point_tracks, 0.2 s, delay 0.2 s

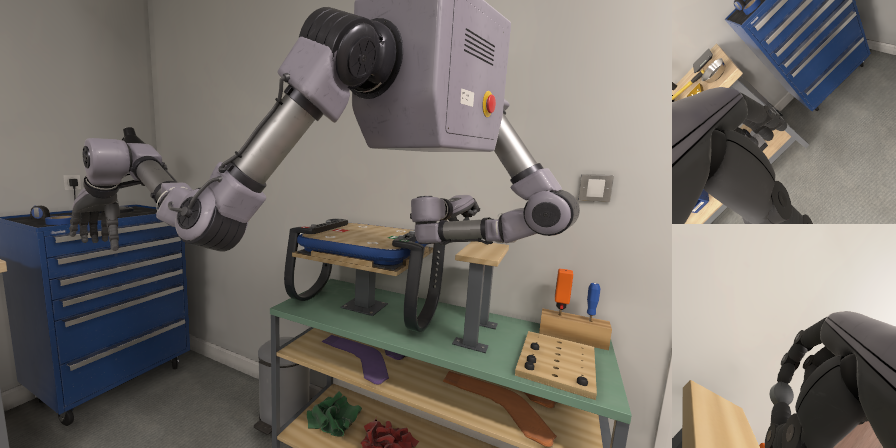R 418 -9 1154, 65 60 48, 51 -80 32, 8, tips 15 28 108, 22 60 110, 5 43 69, -11 40 62, -27 38 56. L -540 41 863, -2 99 17, 72 13 -68, 96, tips 15 12 123, 26 -105 124, 5 -106 125, -16 -106 122, -40 -102 103. Base. Camera 1263, 2 -99 -17
0: (448.5, 196.1, 1.097)
1: (465.7, 223.8, 1.150)
2: (469.2, 216.6, 1.159)
3: (0.015, 0.028, 0.108)
4: (0.022, 0.060, 0.110)
5: (0.005, 0.043, 0.069)
6: (-0.011, 0.040, 0.062)
7: (-0.027, 0.038, 0.056)
10: (101.4, 189.3, 0.843)
11: (113.6, 244.5, 0.824)
12: (98.9, 236.4, 0.902)
13: (0.015, 0.012, 0.123)
14: (0.026, -0.105, 0.124)
15: (0.005, -0.106, 0.125)
16: (-0.016, -0.106, 0.122)
17: (-0.040, -0.102, 0.103)
base: (0.000, 0.000, 0.000)

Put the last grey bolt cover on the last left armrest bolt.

0: (424.8, 189.0, 1.177)
1: (437.0, 218.6, 1.229)
2: (440.0, 213.5, 1.241)
3: (0.016, 0.030, 0.108)
4: (0.022, 0.058, 0.109)
5: (0.005, 0.043, 0.070)
10: (101.4, 189.3, 0.843)
11: (113.6, 244.4, 0.824)
12: (98.9, 236.3, 0.903)
